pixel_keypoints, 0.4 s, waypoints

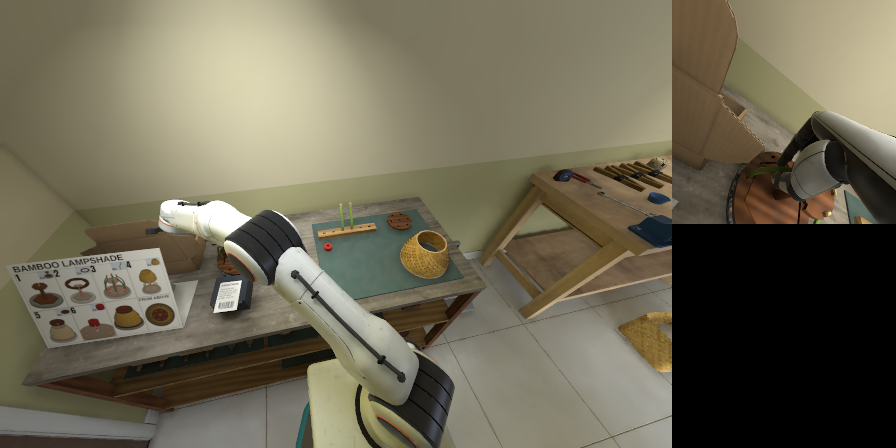R -470 63 901, 4 68 73, -15 -72 68, 0, tips 21 50 177, 23 80 178, 9 63 95, -14 60 84, -30 56 76. Base. Camera 822, 0 -71 -71

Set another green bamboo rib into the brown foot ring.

R369491500383527495384517505t500496500i500503500m500500500r500500499l500501501 B500500500
